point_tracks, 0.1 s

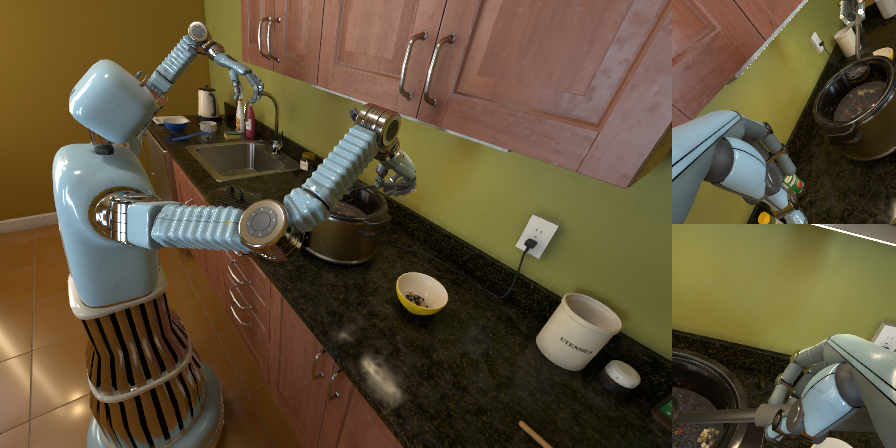R 127 -106 813, -44 58 69, 83 -3 56, 12, tips 17 74 126, 25 105 127, 6 99 126, -11 96 122, -27 99 105. L -347 -478 1143, -13 85 52, -98 -17 3, 46, tips 16 -58 127, 25 -120 127, 6 -121 127, -11 -121 123, -27 -124 106. Camera 652, 13 -85 -52
0: (409.5, 150.8, 0.731)
1: (377.8, 183.5, 0.804)
2: (386.6, 184.0, 0.822)
3: (0.017, 0.074, 0.126)
4: (0.025, 0.105, 0.127)
5: (0.006, 0.099, 0.126)
6: (-0.011, 0.096, 0.122)
7: (-0.027, 0.099, 0.105)
10: (242.4, 61.2, 1.081)
11: (234.8, 95.4, 1.144)
12: (251.7, 98.2, 1.142)
13: (0.016, -0.058, 0.127)
14: (0.025, -0.120, 0.127)
15: (0.006, -0.121, 0.127)
16: (-0.011, -0.121, 0.123)
17: (-0.027, -0.124, 0.106)

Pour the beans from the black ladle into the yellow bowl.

0: (418.2, 158.7, 0.703)
1: (384.3, 188.2, 0.785)
2: (390.0, 188.6, 0.796)
3: (0.019, 0.086, 0.121)
4: (0.023, 0.090, 0.122)
10: (242.4, 61.1, 1.080)
11: (234.8, 95.4, 1.143)
12: (251.7, 98.1, 1.141)
